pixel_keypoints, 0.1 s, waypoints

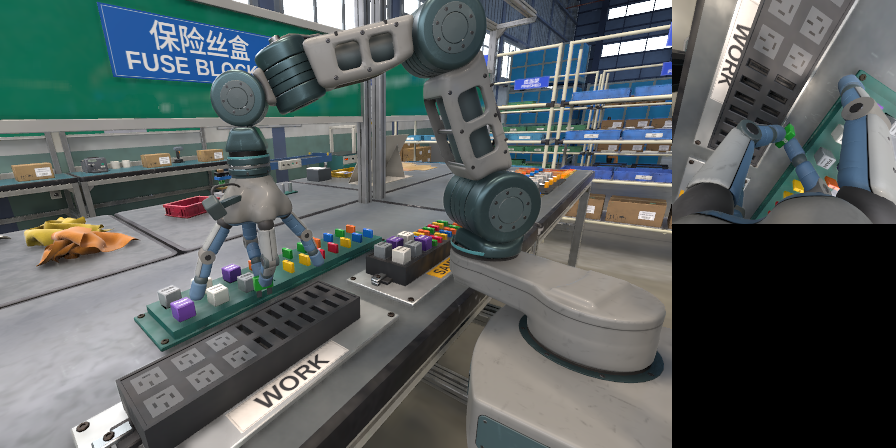R -118 80 518, 4 95 30, -51 -24 83, 4, tips 0 -10 157, 99 0 155, 0 13 157, -99 0 155. Base. Camera 326, -4 -96 -29

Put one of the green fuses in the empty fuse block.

R417469456427586458426579456t500508495i499500500m500485492r501500500 B500500500
